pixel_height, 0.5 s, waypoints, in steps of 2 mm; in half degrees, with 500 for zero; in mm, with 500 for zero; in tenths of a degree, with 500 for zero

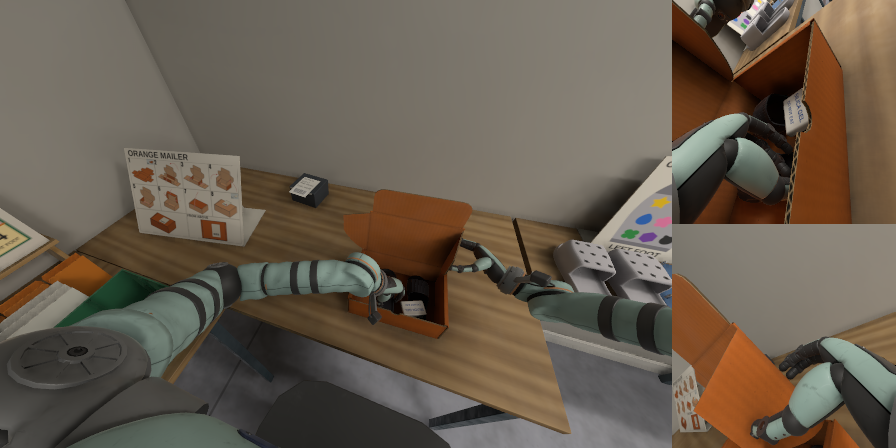R 267 448 330, -98 9 16, 16 1 99, 59, tips 12 1 104, 18 73 105, 3 73 105. L 126 585 277, -2 100 -1, -91 -2 -41, 20, tips 14 -17 104, 18 -61 105, 3 -40 104. Base. Camera 1425, -2 71 70, 100 3 0

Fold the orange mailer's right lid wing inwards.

R447252488500502500488t501507500i500494500m500495500 L386301416501500499485t500490499i500504499m500500500 B500500500
